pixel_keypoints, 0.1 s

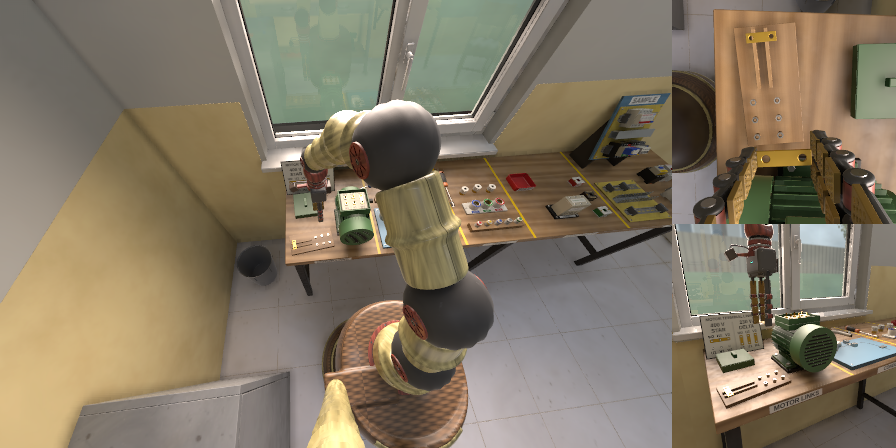R -67 -47 903, -1 52 85, -19 -84 51, 47. Camera 950, 0 -52 -86

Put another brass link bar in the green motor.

R496436491498474495495458489
